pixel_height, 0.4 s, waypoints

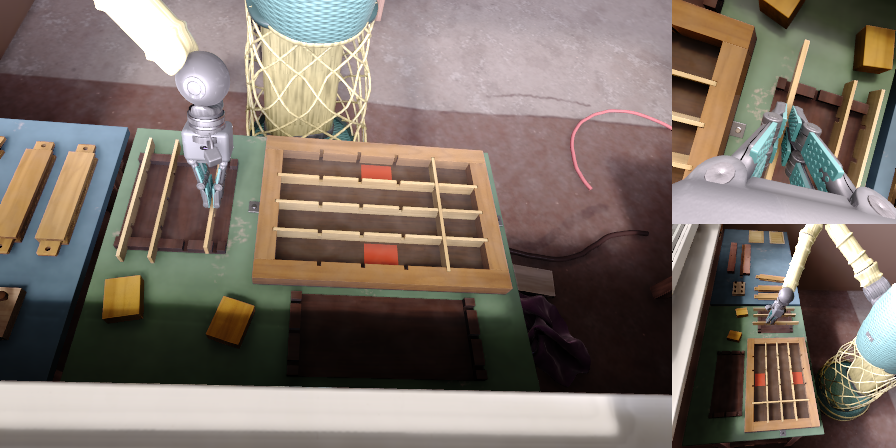R -166 739 490, 0 94 -35, -100 0 0, 6. Camera 836, 9 86 51, 99 -10 0

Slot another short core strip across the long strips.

R293198097499500499494
